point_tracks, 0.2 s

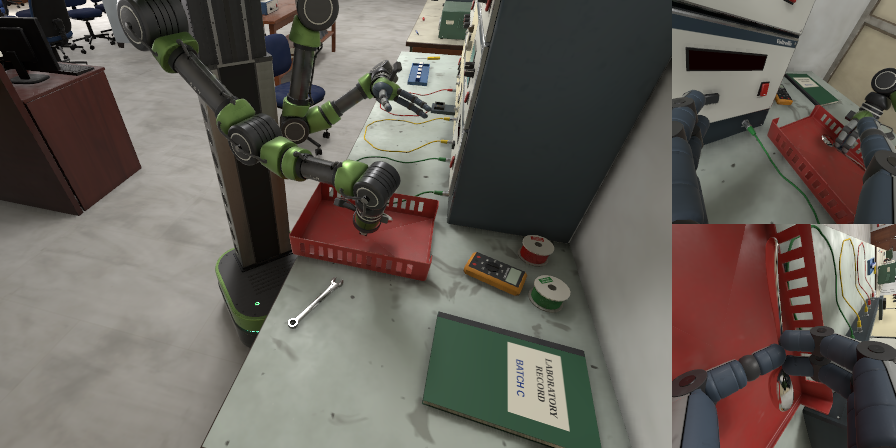R 91 -35 967, 13 -12 99, 27 -95 -15, 0, tips 0 -7 129, 12 6 130, -12 5 130. L 203 -326 1050, 46 69 -56, -82 10 -56, 126, tips 0 75 145, 12 -74 147, -12 -74 147. Camera 664, 0 -77 -64
0: (367.7, 213.7, 0.849)
1: (368.4, 213.2, 0.969)
2: (370.6, 205.9, 0.966)
3: (0.000, -0.007, 0.129)
4: (0.012, 0.006, 0.130)
5: (-0.012, 0.005, 0.130)
10: (383.6, 87.8, 1.116)
11: (387.0, 106.5, 1.009)
12: (423.8, 110.2, 1.090)
13: (0.000, 0.075, 0.145)
14: (0.012, -0.074, 0.147)
15: (-0.012, -0.074, 0.147)

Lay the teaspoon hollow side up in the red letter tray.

0: (366.0, 220.5, 0.870)
1: (367.0, 218.4, 0.990)
2: (369.3, 211.3, 0.986)
3: (0.000, -0.004, 0.126)
4: (0.012, 0.005, 0.130)
5: (-0.012, 0.003, 0.130)
10: (383.7, 87.8, 1.116)
11: (387.1, 106.5, 1.009)
12: (423.9, 110.2, 1.090)
